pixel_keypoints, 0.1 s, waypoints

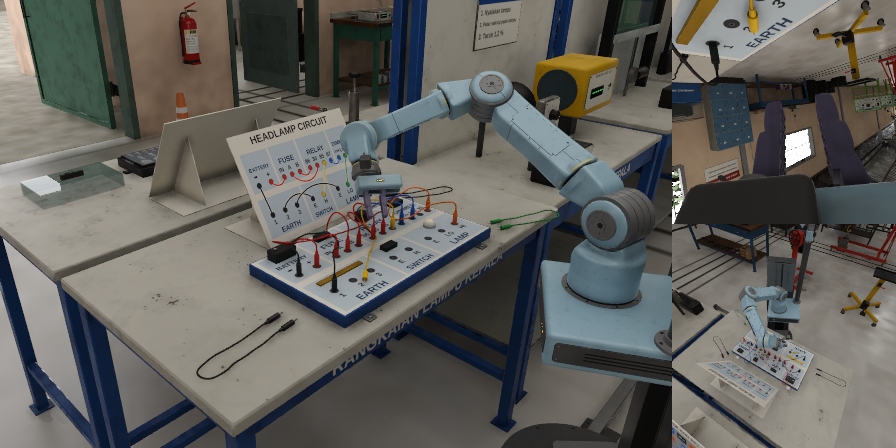R 82 -26 1306, 12 92 -36, 98 -6 16, 23. Base. Camera 666, 0 -90 -43

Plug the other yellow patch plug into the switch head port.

R526439504517507497536507492 B500500500
